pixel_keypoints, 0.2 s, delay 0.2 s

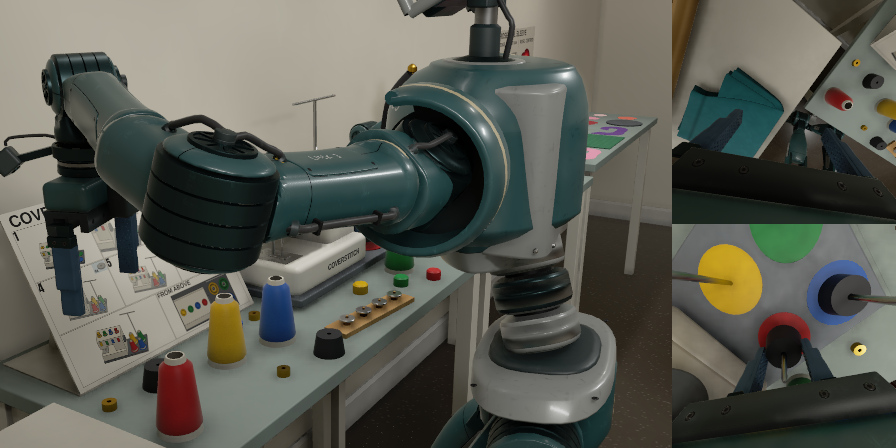R 68 3 1783, 0 95 30, 87 -15 48, 47. L -249 61 825, 1 95 30, 21 -30 93, 110. Base. Camera 599, 0 -96 -30

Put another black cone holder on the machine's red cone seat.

R529435502514513501542505504 L256421500 B500500500
